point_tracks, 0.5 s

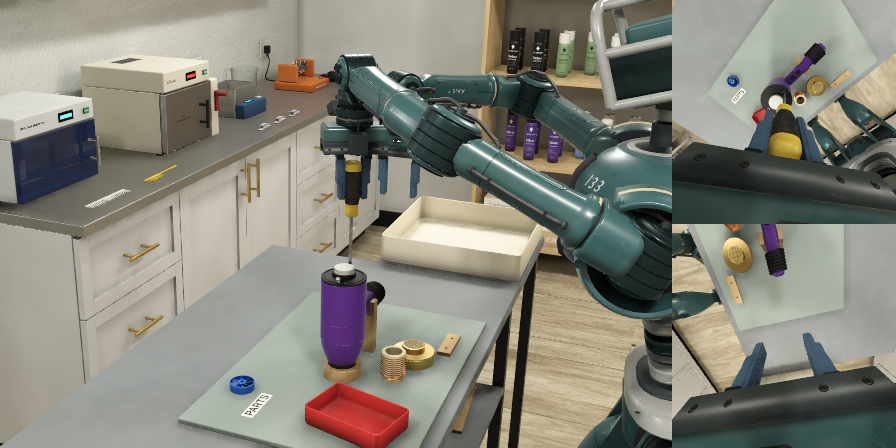R 127 -70 1737, -2 94 34, -93 -14 34, 52. L 28 -57 1503, -3 94 33, 98 -3 17, 29. Base. Camera 1622, 2 -94 -33
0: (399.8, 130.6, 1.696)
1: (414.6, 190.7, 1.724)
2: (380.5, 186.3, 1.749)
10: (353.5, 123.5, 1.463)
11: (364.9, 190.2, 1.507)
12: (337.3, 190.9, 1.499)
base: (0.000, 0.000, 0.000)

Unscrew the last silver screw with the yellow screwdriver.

0: (399.5, 130.8, 1.696)
1: (414.3, 190.8, 1.724)
2: (380.2, 186.5, 1.749)
10: (353.6, 124.9, 1.466)
11: (352.9, 190.4, 1.515)
12: (350.2, 193.7, 1.496)
